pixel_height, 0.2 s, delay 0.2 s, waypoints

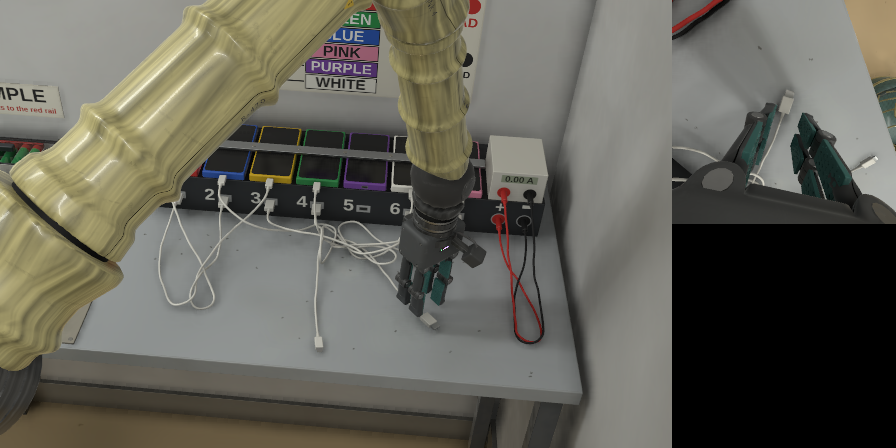R 160 923 943, -3 100 4, -80 0 -59, 31. Base. Camera 974, 2 64 77, 100 -3 0

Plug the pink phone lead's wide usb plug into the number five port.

R420303025500500500494 B500500500
